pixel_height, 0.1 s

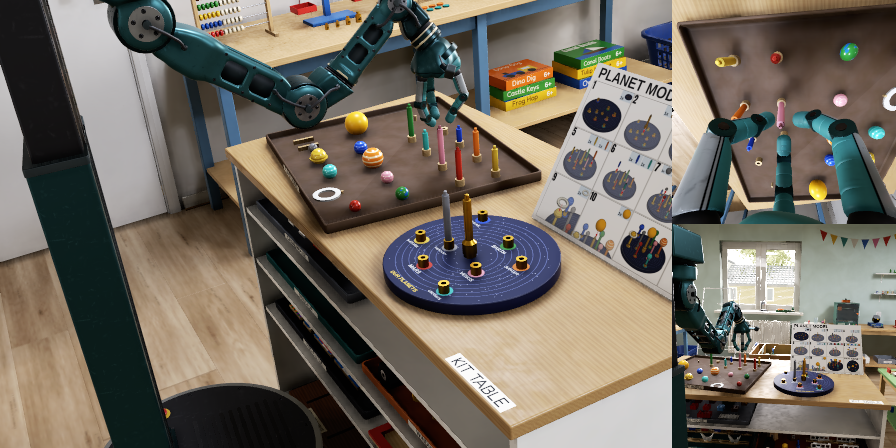R 134 623 1625, 0 100 0, -95 0 30, 26, tips 0 -21 152, 18 11 152, -18 11 152. Base. Camera 755, -6 46 89, 99 12 0

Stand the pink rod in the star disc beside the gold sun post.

R438113131500495499500t500500501i500500500m500500501 B500500500
